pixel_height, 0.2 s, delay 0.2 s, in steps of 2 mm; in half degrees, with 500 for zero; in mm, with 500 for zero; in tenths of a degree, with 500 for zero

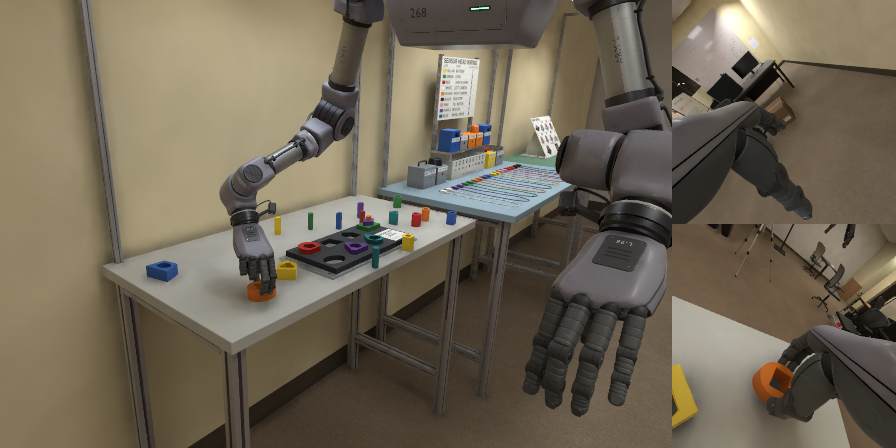R -161 457 965, -1 100 0, 49 1 -87, 46, tips 15 16 124, 23 77 126, 5 77 125, -11 40 65, -27 38 59. L 234 266 385, -5 99 -11, 75 11 65, 96, tips 15 12 123, 26 -105 124, 5 -106 125, -16 -106 122, -40 -102 103. Base. Camera 1340, 1 31 95, 100 -2 0

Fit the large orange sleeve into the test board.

R262275450500500500483t503536490i499482496m500482495r500500496l500500497 B500500500
